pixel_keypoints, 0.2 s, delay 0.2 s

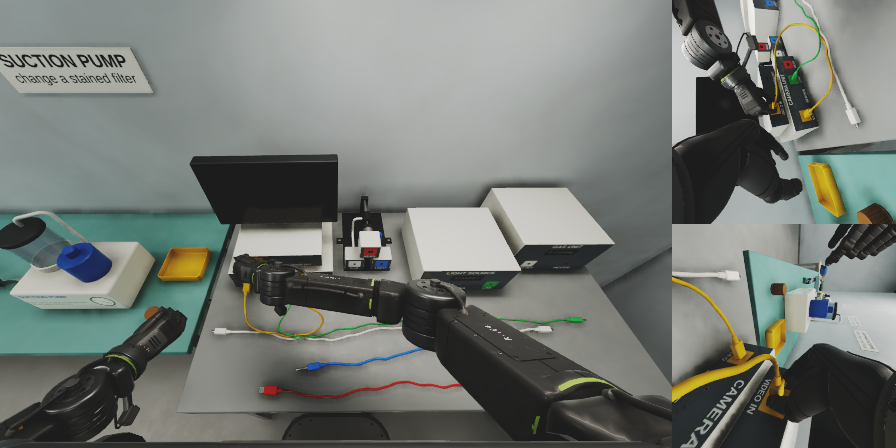R -218 113 693, -2 -14 99, -100 4 -2, 6, tips 16 26 104, 13 51 106, 5 38 53, -9 36 47, -18 35 42. L -365 214 560, -50 -3 87, -76 49 -42, 16, tips 13 -19 105, 13 -60 105, 6 -37 62, -8 -34 55, -18 -33 50. Base. Head 0 50. Camera 1589, 0 -65 -76

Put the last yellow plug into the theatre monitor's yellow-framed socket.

R403587498425562499413562499t500497499i500503500m500500500r500500500l500500500 L327682501322654498342635503t500500500i500500500m500500499r500500500l500500499 B500500500
